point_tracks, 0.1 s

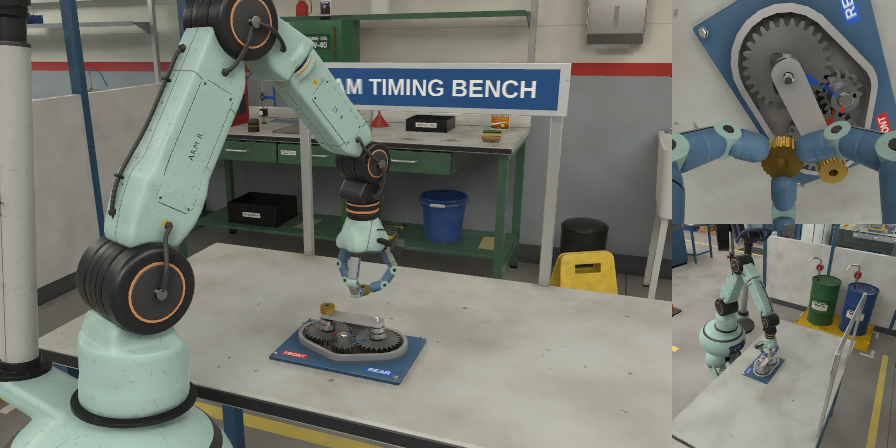R 49 128 1204, 1 95 30, -98 6 -17, 22, tips 0 -20 131, 16 9 131, -16 9 132. Base. Camera 581, -2 -96 -29
0: (361.5, 230.6, 1.168)
1: (372.0, 290.8, 1.208)
2: (350.3, 292.5, 1.201)
3: (0.000, -0.020, 0.131)
4: (0.016, 0.009, 0.131)
5: (-0.016, 0.009, 0.132)
base: (0.000, 0.000, 0.000)

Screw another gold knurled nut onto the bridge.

0: (373.0, 240.4, 1.145)
1: (379.5, 301.5, 1.184)
2: (366.0, 303.8, 1.175)
3: (0.000, -0.005, 0.122)
4: (-0.004, -0.003, 0.115)
5: (0.004, -0.003, 0.115)
